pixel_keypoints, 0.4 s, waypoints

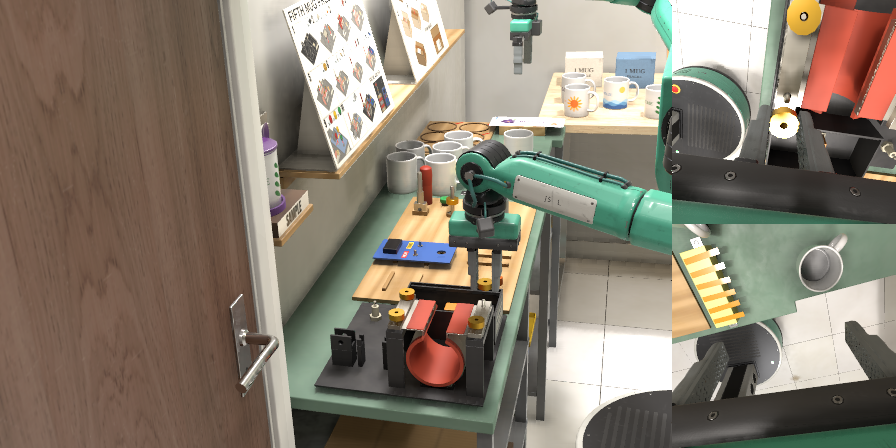R 489 -418 2265, 7 92 39, 38 -39 84, 110. L 250 98 1454, 8 91 40, -95 -6 32, 24. Base. Camera 849, -7 -92 -39

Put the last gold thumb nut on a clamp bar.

R685192501 L644498496639595493651597498 B500499500
